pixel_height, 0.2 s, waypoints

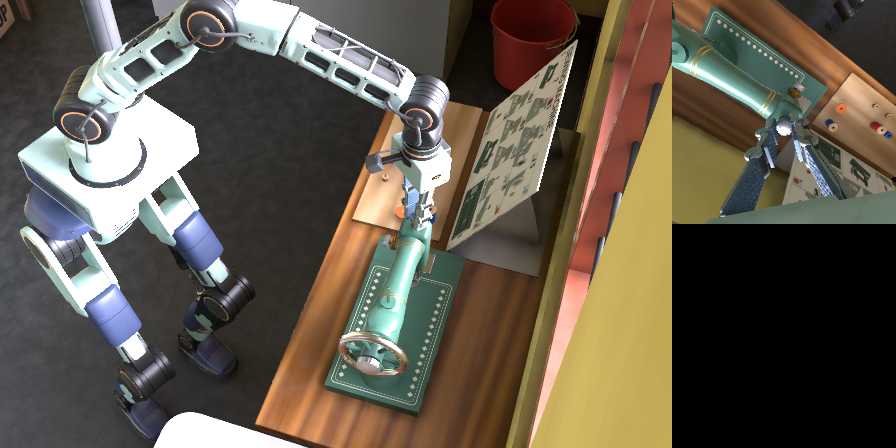R 118 1304 1004, 0 100 0, -50 0 86, 20. Base. Camera 1547, -2 80 60, 100 2 0

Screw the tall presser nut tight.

R416213243501540499490 B500500500
